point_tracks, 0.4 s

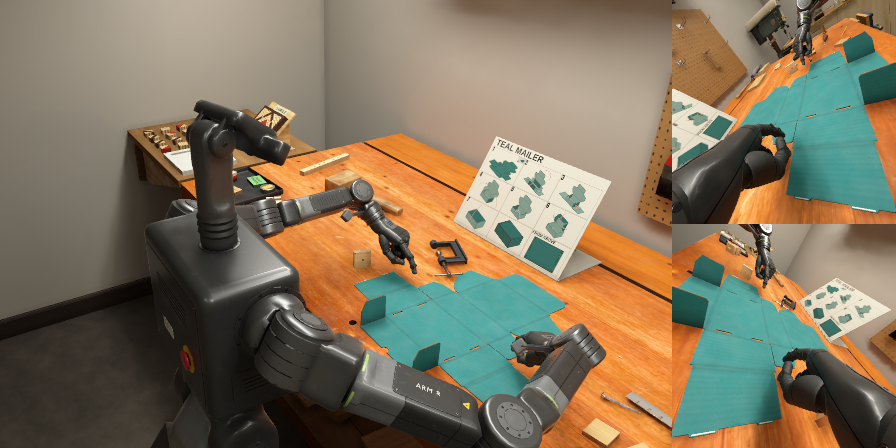R 409 315 1337, -10 79 61, 0 -61 79, 0, tips 32 78 95, 29 110 121, 6 40 64, -9 38 59, -22 37 55. L 163 117 1713, 11 95 30, -85 -7 52, 0, tips 33 -78 94, 29 -110 121, 6 -40 64, -10 -38 58, -22 -38 54. Base. Camera 934, 0 -89 -46
0: (543.0, 331.9, 1.264)
1: (527.3, 373.8, 1.329)
2: (525.0, 366.3, 1.345)
3: (0.032, 0.078, 0.095)
4: (0.029, 0.110, 0.121)
5: (0.006, 0.040, 0.064)
6: (-0.009, 0.038, 0.059)
7: (-0.022, 0.037, 0.055)
10: (390.8, 224.4, 1.677)
11: (391.0, 265.4, 1.718)
12: (397.6, 266.2, 1.708)
13: (0.033, -0.078, 0.094)
14: (0.029, -0.110, 0.121)
15: (0.006, -0.040, 0.064)
16: (-0.010, -0.038, 0.058)
17: (-0.022, -0.038, 0.054)
base: (0.000, 0.000, 0.000)

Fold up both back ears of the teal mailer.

0: (545.4, 345.2, 1.290)
1: (530.4, 385.6, 1.355)
2: (528.2, 378.2, 1.371)
5: (0.005, 0.040, 0.065)
6: (-0.009, 0.038, 0.058)
7: (-0.022, 0.037, 0.056)
10: (395.3, 236.7, 1.702)
11: (395.3, 276.7, 1.745)
12: (401.8, 277.5, 1.734)
13: (0.033, -0.079, 0.094)
15: (0.005, -0.040, 0.064)
16: (-0.010, -0.037, 0.059)
17: (-0.022, -0.037, 0.054)
